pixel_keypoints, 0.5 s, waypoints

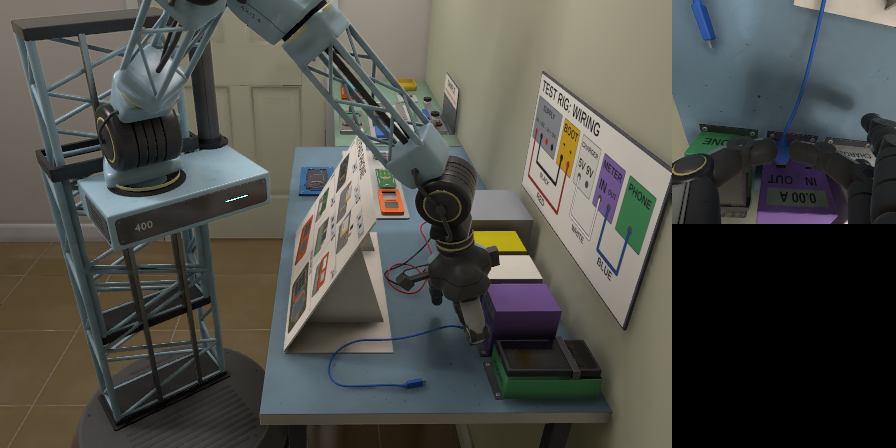R 229 178 979, 24 82 53, -12 -52 85, 10, tips 0 -19 157, 30 96 176, 0 14 159, -30 98 175. Base. Camera 683, 1 -87 -49

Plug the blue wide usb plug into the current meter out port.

R623573500634658505630647496t500507496i500500500m500488494r500500500 B500500500
